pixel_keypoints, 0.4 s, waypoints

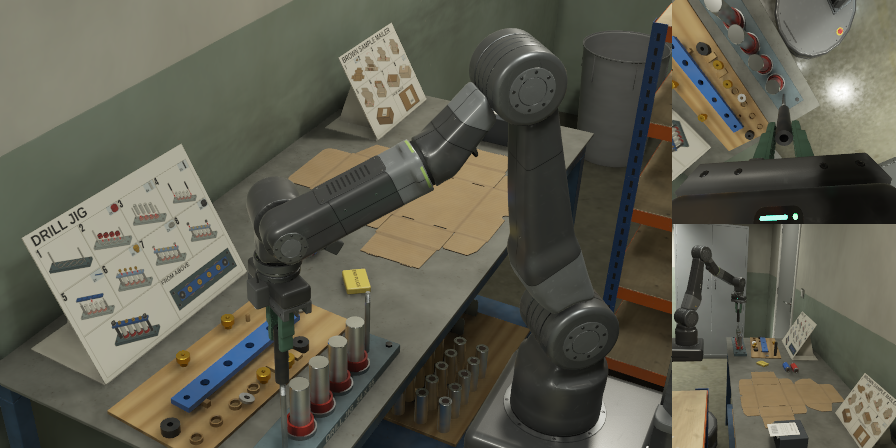R -83 170 1432, -1 85 53, 52 45 -72, 22. Base. Camera 1147, 0 -85 -53

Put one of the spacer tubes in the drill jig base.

R444641534442725529451740535 B500500500
